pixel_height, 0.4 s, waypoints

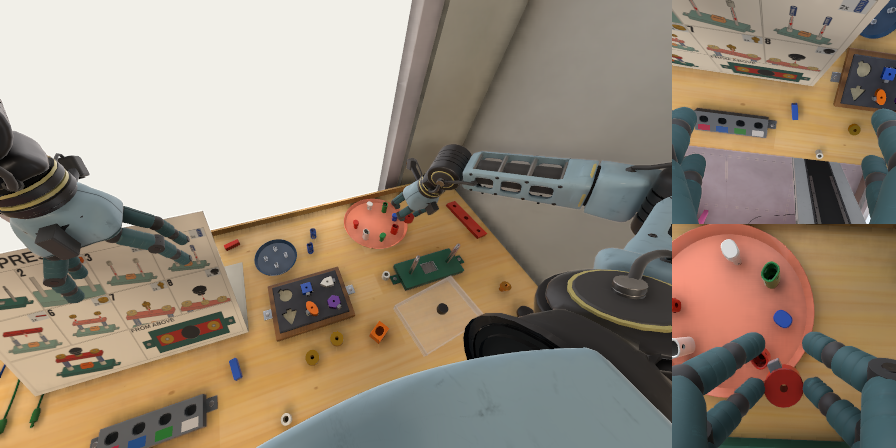R 198 535 467, -12 94 32, 94 -1 35, 24, tips 19 -20 131, 19 20 131, -19 22 132, -19 -22 132. L -285 313 173, 0 100 0, 91 0 42, 112, tips 19 66 131, 19 -66 131, -19 -66 131, -19 66 131. Base. Head -25 52. Camera 633, 0 79 61, 100 0 0

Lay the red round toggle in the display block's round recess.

R366227108499483501501t500500500i500500500m500496499r500504499 L130263319 B500500500
